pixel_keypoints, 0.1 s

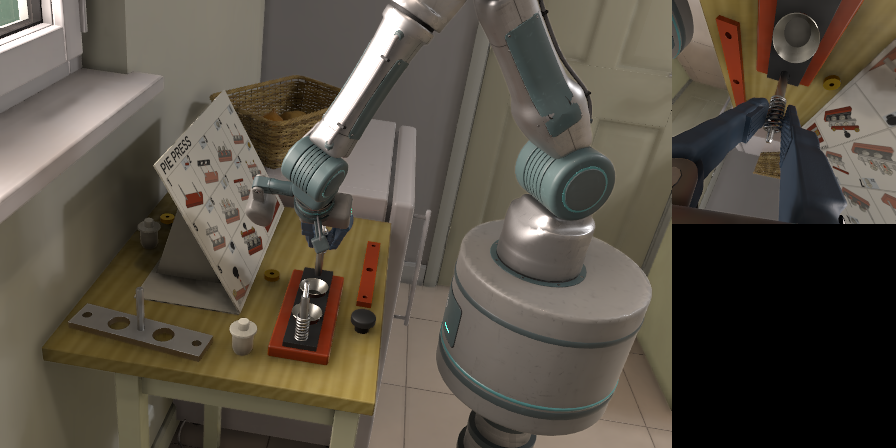R -37 25 1200, -2 43 90, -99 -15 5, 21. Base. Camera 710, 11 -87 -47

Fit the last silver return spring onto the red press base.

R478497513487542512468537511 B500500500
